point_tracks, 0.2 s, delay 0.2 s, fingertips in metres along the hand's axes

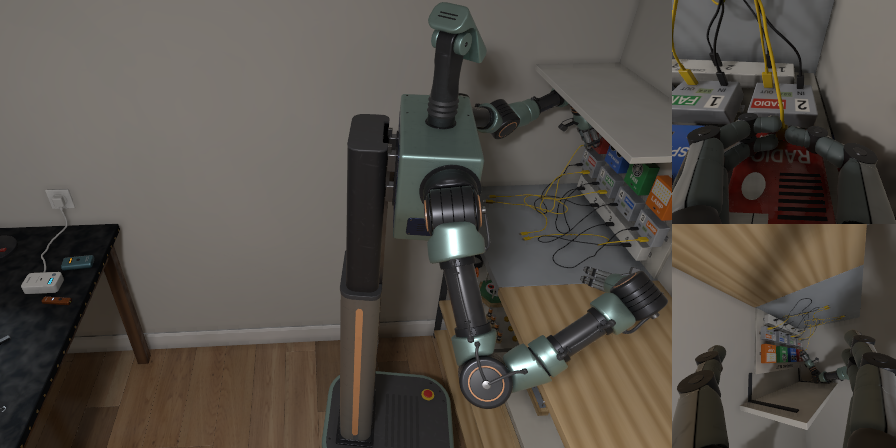R 640 136 1161, 38 2 93, -89 -27 37, 126, tips 0 -75 146, 12 74 147, -12 74 147. L 897 -280 1836, 45 71 55, -4 -60 80, 4, tips 0 10 129, 12 -10 129, -12 -13 132. Base. Camera 1096, 0 -80 -60
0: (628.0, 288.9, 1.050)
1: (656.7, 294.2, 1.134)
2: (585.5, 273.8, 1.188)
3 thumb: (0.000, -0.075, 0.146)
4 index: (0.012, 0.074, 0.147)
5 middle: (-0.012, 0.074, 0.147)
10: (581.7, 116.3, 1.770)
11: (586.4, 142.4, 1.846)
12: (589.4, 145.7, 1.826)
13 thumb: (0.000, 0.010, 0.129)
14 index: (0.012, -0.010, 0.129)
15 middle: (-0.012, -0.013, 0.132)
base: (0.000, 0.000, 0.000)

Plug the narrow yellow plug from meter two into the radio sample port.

0: (629.3, 289.3, 1.051)
1: (657.7, 294.6, 1.135)
2: (586.6, 274.0, 1.189)
10: (582.3, 115.8, 1.768)
11: (588.0, 142.0, 1.842)
12: (590.5, 144.6, 1.825)
13 thumb: (0.000, -0.006, 0.117)
14 index: (0.012, 0.002, 0.122)
15 middle: (-0.012, 0.004, 0.121)
